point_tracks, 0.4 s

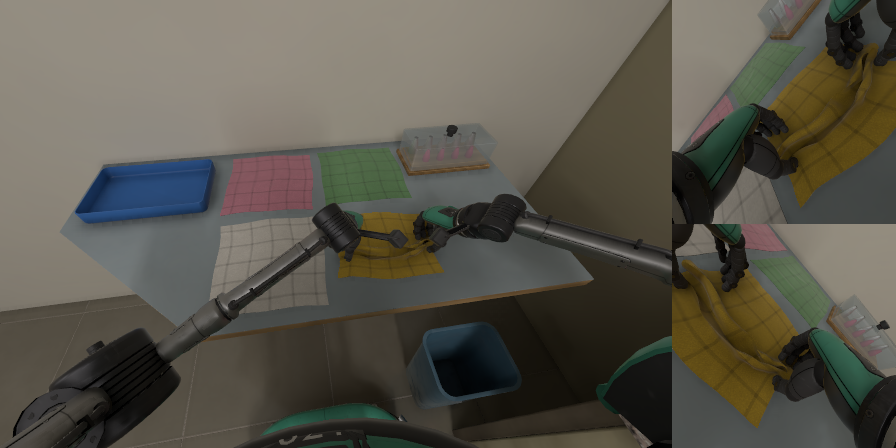R 218 45 655, -1 64 77, -38 -71 59, 27, tips 15 29 123, 21 70 125, 4 71 125, -13 66 122, -28 68 109. L 35 55 642, 0 64 77, -20 75 -63, 47, tips 15 -19 125, 21 -78 126, 4 -84 125, -12 -87 121, -28 -90 109. Base. Head -9 46. Camera 539, 1 -65 -76
0: (440.5, 207.5, 0.562)
1: (430.8, 248.8, 0.641)
2: (419.6, 234.2, 0.668)
3: (0.015, 0.029, 0.123)
4: (0.021, 0.070, 0.125)
5: (0.004, 0.071, 0.125)
6: (-0.013, 0.066, 0.122)
7: (-0.028, 0.068, 0.109)
10: (352.6, 212.2, 0.550)
11: (347.4, 257.7, 0.621)
12: (352.1, 235.1, 0.663)
13: (0.015, -0.019, 0.125)
14: (0.021, -0.078, 0.126)
15: (0.004, -0.084, 0.125)
16: (-0.012, -0.087, 0.121)
17: (-0.028, -0.090, 0.109)
base: (0.000, 0.000, 0.000)
head: (-0.150, 0.801)

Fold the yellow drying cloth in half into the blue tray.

0: (440.2, 208.2, 0.564)
1: (431.1, 250.0, 0.642)
2: (419.1, 234.4, 0.671)
3: (0.015, 0.026, 0.124)
10: (352.6, 212.3, 0.553)
11: (348.2, 253.8, 0.631)
12: (351.5, 238.0, 0.660)
13: (0.016, -0.028, 0.123)
14: (0.021, -0.069, 0.125)
15: (0.004, -0.072, 0.124)
16: (-0.012, -0.068, 0.121)
17: (-0.027, -0.071, 0.109)
head: (-0.153, 0.801)
